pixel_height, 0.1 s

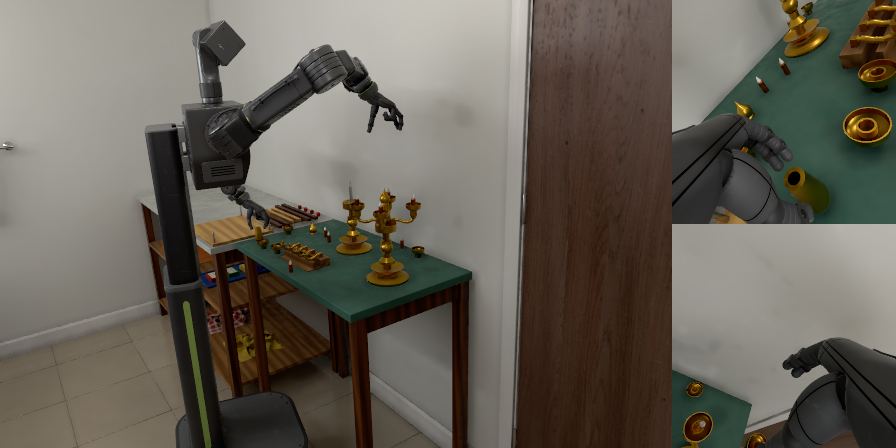R 139 212 1693, 0 100 0, 95 0 31, 81, tips 13 -11 103, 20 89 104, 5 90 105, -8 34 56, -18 33 50. L -361 631 2100, 1 98 -18, -100 0 -5, 40, tips 13 -13 105, 20 -66 106, 5 -65 105, -8 -34 56, -18 -33 50. Base. Camera 695, -2 29 96, 100 6 0

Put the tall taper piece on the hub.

R383127483t500500500i500500500m500500500r500500500l500500500 L258230044500500500492t500496500i500506500m500505500r500500500l500500500 B500500500
